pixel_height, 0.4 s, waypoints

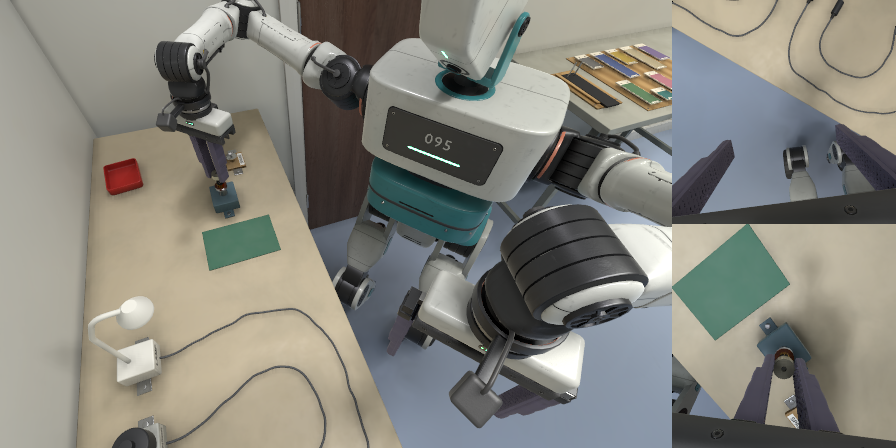R -255 557 572, 1 100 0, -92 1 39, 25. L 153 439 111, 0 100 0, -86 0 51, 128. Base. Camera 654, 3 79 61, 100 -4 0

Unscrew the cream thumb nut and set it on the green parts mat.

R216172097500496500515 L445372215 B500500500
